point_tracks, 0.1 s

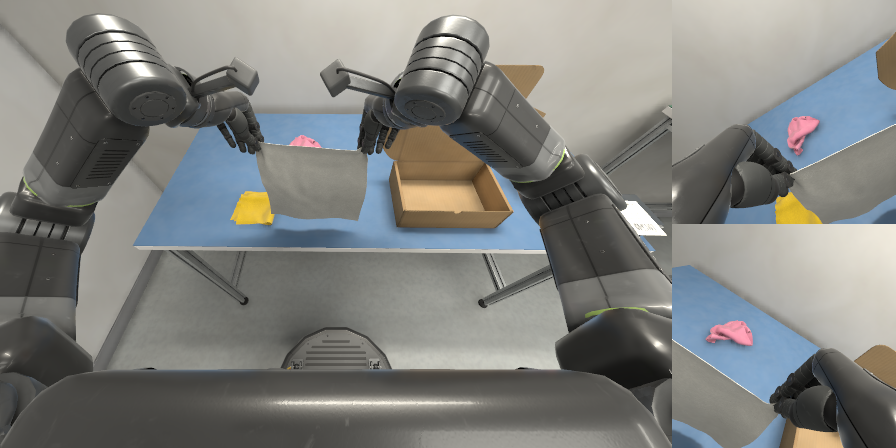R 58 -150 442, -15 46 87, -1 -88 47, 0, tips 15 49 124, 23 52 126, 3 47 126, -13 47 121, -28 49 109. L -158 -152 441, 15 46 88, 0 89 -46, 0, tips 15 -51 123, 24 -55 127, 5 -43 124, -13 -47 122, -28 -49 109. Base. Head 0 54. Camera 1374, 0 -55 -83
0: (385.5, 86.3, 0.337)
1: (364.9, 150.7, 0.437)
2: (364.2, 143.3, 0.446)
3: (0.015, 0.049, 0.124)
4: (0.023, 0.052, 0.126)
5: (0.003, 0.047, 0.126)
6: (-0.013, 0.047, 0.121)
7: (-0.028, 0.049, 0.109)
10: (217.4, 84.9, 0.336)
11: (253.7, 149.5, 0.436)
12: (255.4, 142.1, 0.446)
13: (0.015, -0.051, 0.123)
14: (0.024, -0.055, 0.127)
15: (0.005, -0.043, 0.124)
16: (-0.013, -0.047, 0.122)
17: (-0.028, -0.049, 0.109)
base: (0.000, 0.000, 0.000)
head: (0.000, 0.948)

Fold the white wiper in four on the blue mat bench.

0: (386.2, 86.0, 0.336)
1: (365.3, 150.4, 0.436)
2: (364.6, 143.0, 0.446)
3: (0.021, 0.087, 0.099)
4: (0.017, 0.024, 0.112)
5: (0.006, 0.034, 0.118)
10: (217.4, 85.2, 0.336)
11: (253.6, 149.7, 0.437)
12: (255.4, 142.3, 0.446)
13: (0.021, -0.086, 0.099)
14: (0.018, -0.024, 0.112)
15: (0.005, -0.035, 0.119)
head: (0.000, 0.946)
